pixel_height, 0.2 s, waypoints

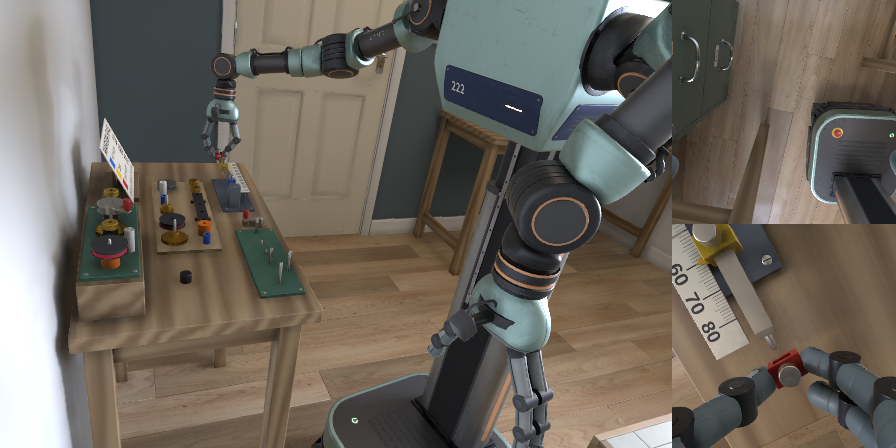R -261 500 1336, 0 99 -16, -100 1 6, 16, tips 0 -13 144, 12 18 149, -12 22 147. L 224 394 408, 0 100 0, -50 0 87, 126, tips 0 75 145, 12 -74 147, -12 -74 147. Base. Camera 561, 7 45 89, 99 -15 0

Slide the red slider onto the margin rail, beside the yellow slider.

R220151061498501504485t500510496i500485495m500500499 L478388167500500500500
